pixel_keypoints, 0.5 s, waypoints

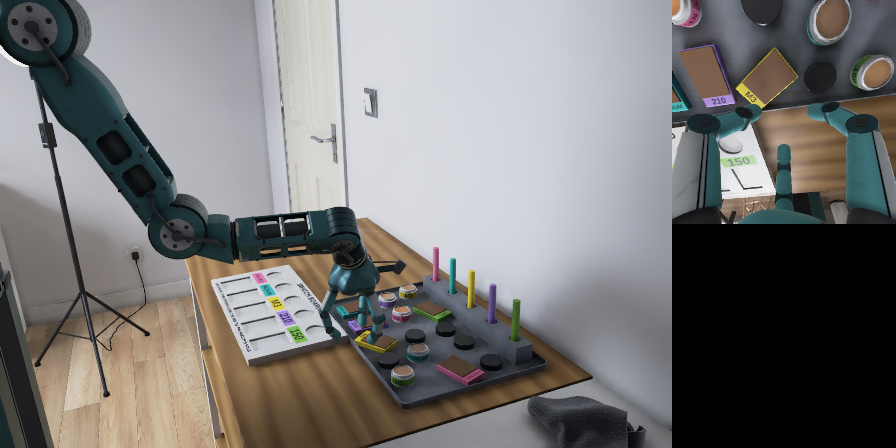R 40 206 1118, 6 94 32, -31 32 -89, 62, tips 0 -39 152, 34 20 152, -34 20 152. Base. Camera 618, -6 -94 -32

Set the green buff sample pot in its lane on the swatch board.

R538563447549641437530662461t500503500i496498500m504498500 B500500500
